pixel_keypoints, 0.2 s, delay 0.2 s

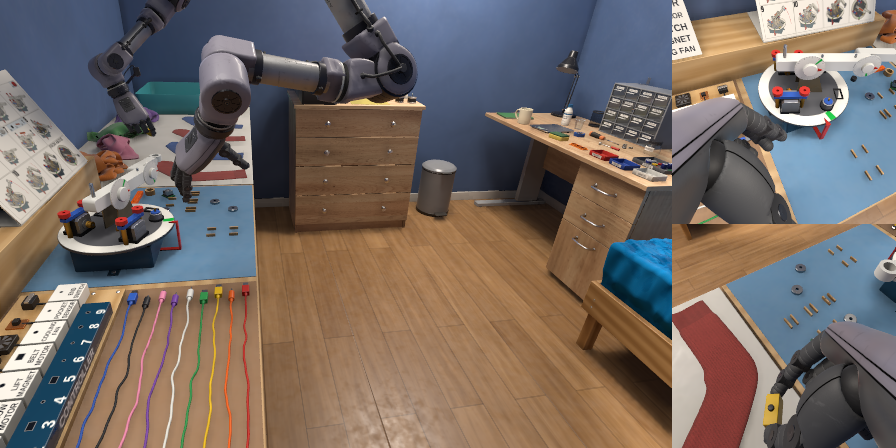R -624 -309 1377, -2 50 86, 63 68 -38, 13, tips 12 26 124, 22 62 126, 5 45 62, -12 43 56, -28 40 51. L -237 -100 812, 19 47 86, 96 -28 -5, 96, tips 15 12 123, 26 -105 124, 5 -106 125, -16 -106 122, -40 -102 103. Base. Camera 568, 5 -89 -46

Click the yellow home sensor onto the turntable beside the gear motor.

R298311500309347500313352506t503515496i499484494m500500500r500499501l500499501 L349363500 B500500500
